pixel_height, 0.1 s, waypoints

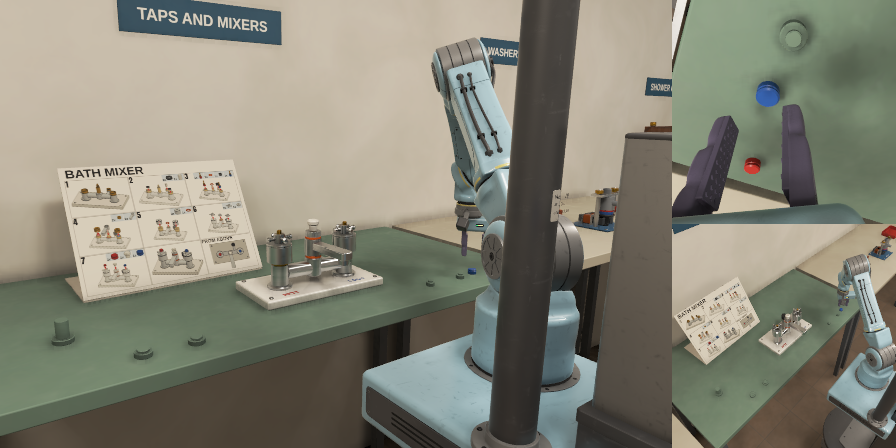R 326 337 1259, 0 100 0, -99 0 17, 34. Base. Camera 397, 0 21 98, 100 -1 0

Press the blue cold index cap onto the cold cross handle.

R465249062500500500500 B500500500
